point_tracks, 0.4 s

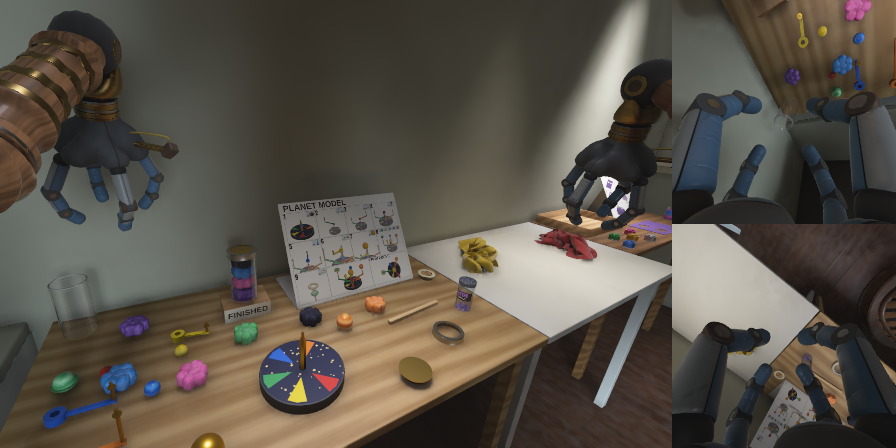R 595 -23 725, 6 84 55, -94 23 -24, 58, tips 0 -39 179, 39 0 179, 0 39 179, -39 0 179. L -431 -32 599, -25 81 53, 72 52 -45, 88, tips 0 54 179, 54 0 179, 0 -54 179, -54 0 179. Base. Camera 516, 4 -94 -33
0: (611.6, 165.2, 0.659)
1: (601.9, 209.7, 0.734)
2: (576.9, 217.0, 0.715)
3: (0.000, -0.039, 0.179)
4: (0.039, 0.000, 0.179)
5: (0.000, 0.039, 0.179)
6: (-0.039, 0.000, 0.179)
10: (102.5, 148.5, 0.535)
11: (123.5, 221.1, 0.575)
12: (101.2, 193.3, 0.623)
13: (0.000, 0.054, 0.179)
14: (0.054, 0.000, 0.179)
15: (0.000, -0.054, 0.179)
16: (-0.054, 0.000, 0.179)
base: (0.000, 0.000, 0.000)

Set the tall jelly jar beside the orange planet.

0: (611.4, 165.2, 0.659)
1: (601.8, 209.7, 0.734)
2: (576.7, 217.0, 0.715)
10: (77.9, 185.5, 0.578)
11: (93.8, 251.1, 0.617)
12: (74.8, 220.6, 0.663)
